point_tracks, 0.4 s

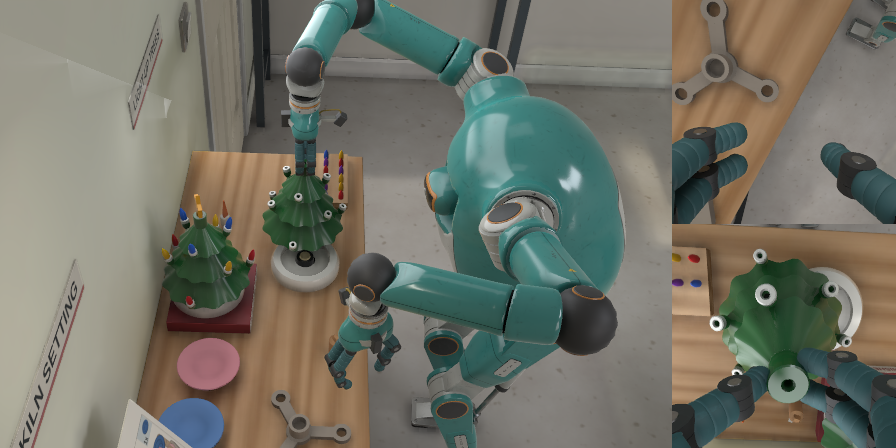R -66 -124 1602, -4 71 70, 9 70 -71, 15, tips 0 -16 145, 12 17 147, -12 16 146. L 44 245 1298, -4 71 70, 92 -26 31, 48, tips 0 33 146, 12 -32 147, -12 -32 147. Base. Camera 1282, 4 -71 -70
0: (303.6, 116.0, 1.518)
1: (302.6, 157.6, 1.615)
2: (303.7, 168.6, 1.590)
3: (0.000, -0.016, 0.145)
4: (0.012, 0.017, 0.147)
5: (-0.012, 0.016, 0.146)
10: (365.7, 324.8, 1.213)
11: (379.2, 362.9, 1.308)
12: (342.7, 375.7, 1.287)
13: (0.000, 0.033, 0.146)
14: (0.012, -0.032, 0.147)
15: (-0.012, -0.032, 0.147)
base: (0.000, 0.000, 0.000)

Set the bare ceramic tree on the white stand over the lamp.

0: (305.7, 128.2, 1.488)
1: (304.4, 172.2, 1.579)
2: (304.9, 178.7, 1.565)
3: (0.000, 0.006, 0.135)
4: (0.012, -0.003, 0.139)
5: (-0.012, -0.002, 0.139)
10: (366.0, 324.7, 1.214)
11: (379.4, 362.9, 1.308)
12: (342.9, 375.6, 1.287)
